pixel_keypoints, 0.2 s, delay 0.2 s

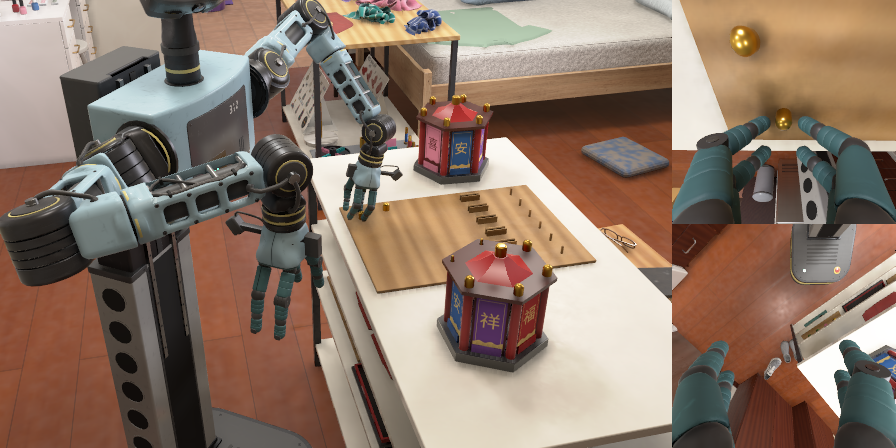R -69 112 1108, 1 86 51, 40 -48 78, 112, tips 19 -66 131, 19 66 131, -19 66 131, -19 -66 131. L 49 -33 1894, -24 86 45, 22 50 -84, 28, tips 19 22 131, 19 -22 131, -19 -22 131, -19 22 131. Base. Camera 979, -1 -86 -51

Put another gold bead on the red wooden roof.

L531416501521486502516474499t500496500i500505500m500505500r500495500 B500500500
